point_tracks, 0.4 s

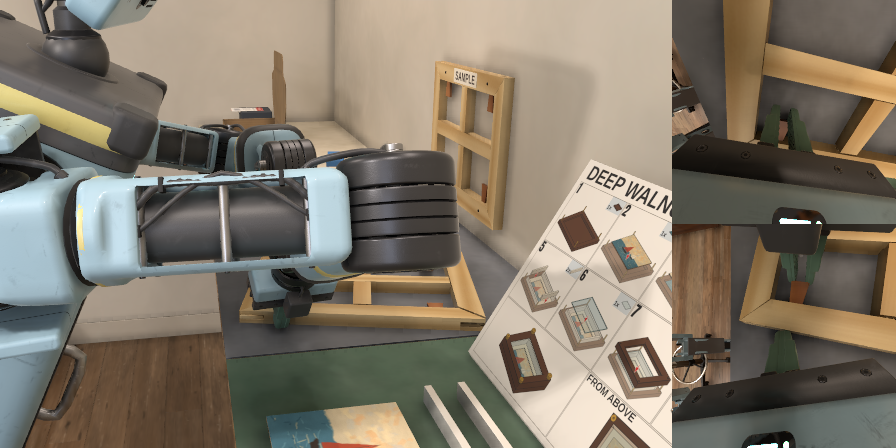R -79 137 1020, -20 61 77, 94 -9 32, 0. L -70 108 1109, 0 95 30, 100 2 -5, 12. Base. Camera 459, 1 -95 -30
0: (293.5, 271.2, 0.928)
1: (273.8, 318.2, 1.017)
2: (287.1, 316.3, 1.023)
10: (289.1, 218.6, 1.073)
11: (300.9, 291.4, 1.108)
12: (280.4, 291.0, 1.110)
base: (0.000, 0.000, 0.000)

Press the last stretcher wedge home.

0: (294.3, 270.0, 0.932)
1: (274.6, 315.7, 1.022)
2: (287.9, 313.7, 1.028)
10: (288.1, 219.3, 1.071)
11: (299.9, 293.0, 1.103)
12: (279.4, 292.6, 1.105)
